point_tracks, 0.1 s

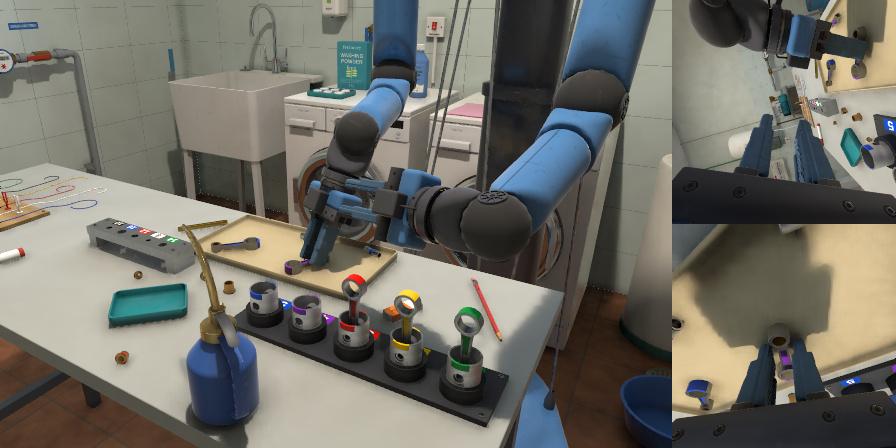R -39 55 931, -34 93 13, 58 32 -75, 22. L 26 -36 745, -67 -18 72, -23 97 2, 26. Base. Camera 441, 0 -92 -40
0: (335.8, 189.9, 0.915)
1: (306.3, 250.2, 0.947)
2: (319.4, 258.8, 0.915)
10: (421.1, 210.9, 0.658)
11: (350.0, 213.1, 0.746)
12: (357.6, 181.3, 0.745)
base: (0.000, 0.000, 0.000)

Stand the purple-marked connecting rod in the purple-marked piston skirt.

0: (335.8, 189.9, 0.915)
1: (309.6, 252.4, 0.938)
2: (315.9, 256.5, 0.923)
10: (421.1, 210.9, 0.658)
11: (349.9, 213.1, 0.746)
12: (357.6, 181.3, 0.745)
